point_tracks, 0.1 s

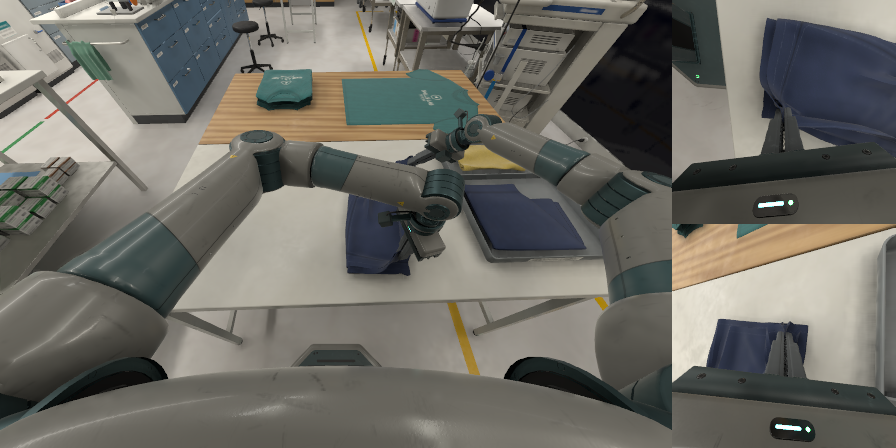R 286 -231 841, -44 11 89, 87 29 40, 3. L 181 80 608, 1 50 87, -24 -84 49, 4. Base. Head 0 54. Camera 1415, 0 -58 -82
0: (438.4, 148.5, 0.735)
1: (408.9, 160.2, 0.837)
2: (413.3, 162.6, 0.846)
10: (414.8, 232.0, 0.504)
11: (399.9, 248.7, 0.614)
12: (403.3, 256.6, 0.602)
base: (0.000, 0.000, 0.000)
head: (0.000, 0.951)

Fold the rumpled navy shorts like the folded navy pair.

0: (432.0, 148.4, 0.734)
1: (403.5, 160.2, 0.837)
2: (407.4, 162.3, 0.845)
10: (405.1, 231.8, 0.504)
11: (391.7, 248.4, 0.614)
12: (395.2, 256.9, 0.602)
base: (0.000, -0.014, 0.000)
